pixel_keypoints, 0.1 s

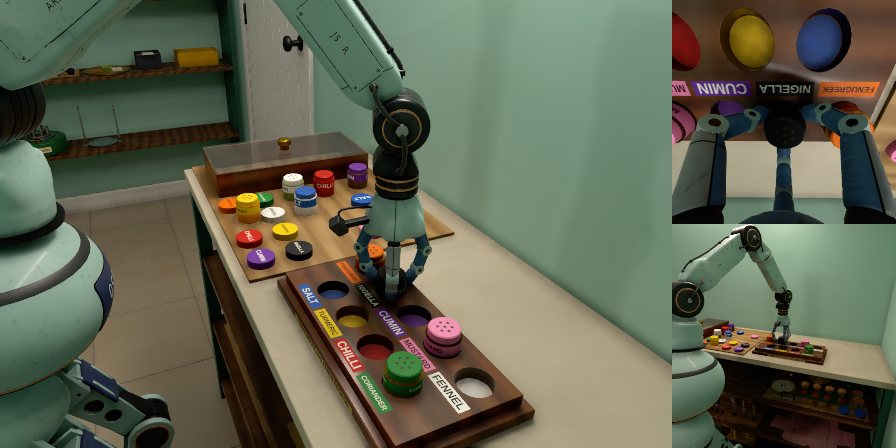R 85 86 773, 0 88 47, 10 -47 88, 43, tips 0 -28 146, 26 15 146, -26 15 146. Base. Camera 494, 0 -88 -47

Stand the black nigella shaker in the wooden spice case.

R558476498554599495554562502t500496500i504502500m497502500
